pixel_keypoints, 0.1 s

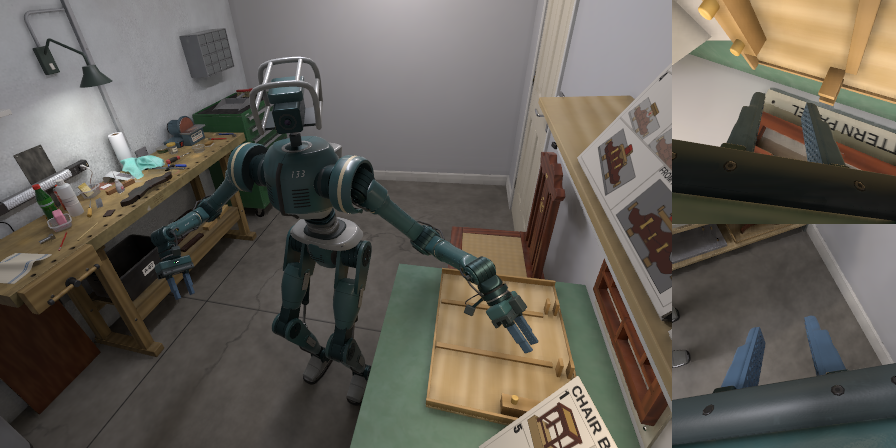R -512 235 1249, 39 91 -10, -59 16 -79, 41. L 481 297 921, 50 84 -22, 67 -21 71, 38. Base. Camera 1713, -10 -84 -54

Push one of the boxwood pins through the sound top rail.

R336553500 L665638445697695456688715460 B500500500
